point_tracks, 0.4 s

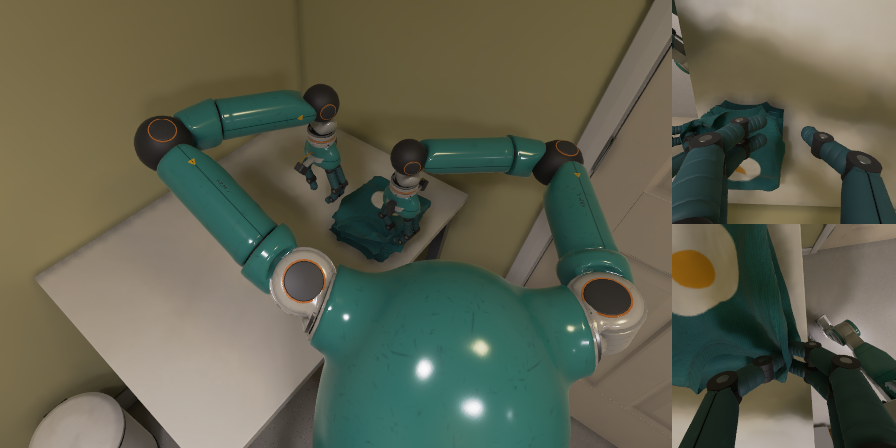R 143 23 1015, 0 66 75, 71 53 -46, 0, tips 0 -7 142, 12 10 145, -12 10 145. L -31 -81 1000, -1 66 75, -77 -48 41, 37, tips 0 28 146, 12 -27 147, -12 -27 147. Base. Camera 1646, 1 -66 -75
0: (400.9, 197.1, 0.925)
1: (391.6, 230.4, 1.019)
2: (398.2, 234.9, 1.010)
3: (0.000, -0.007, 0.142)
4: (0.012, 0.010, 0.145)
5: (-0.012, 0.010, 0.145)
10: (321.0, 148.7, 0.909)
11: (312.8, 183.4, 1.011)
12: (331.2, 194.3, 0.988)
13: (0.000, 0.028, 0.146)
14: (0.012, -0.027, 0.147)
15: (-0.012, -0.027, 0.147)
base: (0.000, 0.000, 0.000)

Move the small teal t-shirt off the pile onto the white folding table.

0: (402.3, 192.0, 0.917)
1: (393.1, 225.8, 1.012)
2: (399.3, 230.6, 1.002)
3: (0.000, 0.010, 0.133)
4: (0.012, -0.006, 0.138)
5: (-0.012, -0.006, 0.138)
10: (322.2, 149.9, 0.906)
11: (313.9, 184.6, 1.009)
12: (332.4, 195.6, 0.985)
